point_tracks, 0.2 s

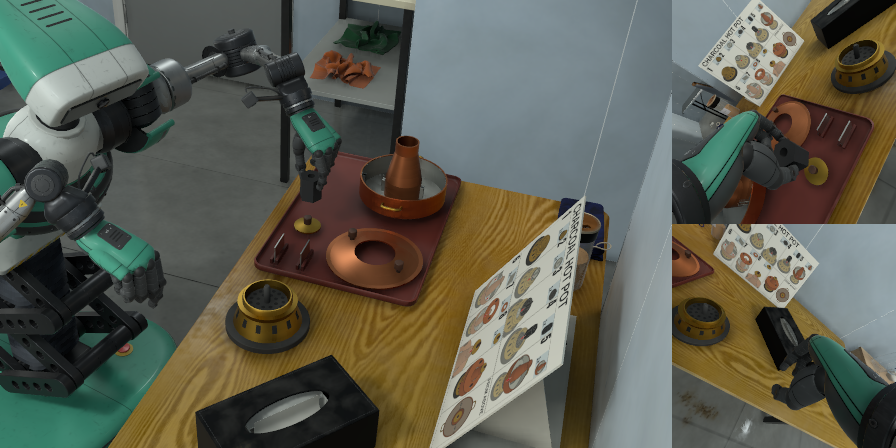R -292 110 1219, 1 82 57, 95 17 -26, 13, tips 15 27 124, 15 66 126, 6 44 74, -10 40 66, -22 39 60. L -47 -88 1621, -3 82 57, -67 -44 59, 22, tips 15 -20 124, 15 -69 125, 7 -45 63, -10 -42 57, -22 -41 51. Base. Camera 1017, 5 -81 -59
0: (127.0, 230.7, 1.150)
1: (129.6, 294.2, 1.223)
2: (149.3, 298.5, 1.214)
3: (0.015, 0.027, 0.124)
4: (0.015, 0.066, 0.126)
5: (0.006, 0.044, 0.074)
6: (-0.010, 0.040, 0.066)
7: (-0.022, 0.039, 0.060)
10: (312.4, 125.2, 1.552)
11: (304.4, 174.5, 1.634)
12: (318.3, 183.2, 1.609)
13: (0.015, -0.020, 0.124)
14: (0.015, -0.069, 0.125)
15: (0.007, -0.045, 0.063)
16: (-0.010, -0.042, 0.057)
17: (-0.022, -0.041, 0.051)
base: (0.000, 0.000, 0.000)

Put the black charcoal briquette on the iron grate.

0: (126.7, 230.6, 1.150)
1: (129.4, 294.0, 1.223)
2: (149.2, 298.3, 1.214)
4: (0.015, 0.067, 0.126)
6: (-0.009, 0.040, 0.066)
10: (304.6, 137.1, 1.506)
11: (299.3, 188.8, 1.583)
12: (308.5, 194.7, 1.566)
13: (0.016, -0.035, 0.121)
14: (0.017, -0.054, 0.121)
15: (0.007, -0.044, 0.063)
16: (-0.011, -0.042, 0.056)
17: (-0.022, -0.042, 0.051)
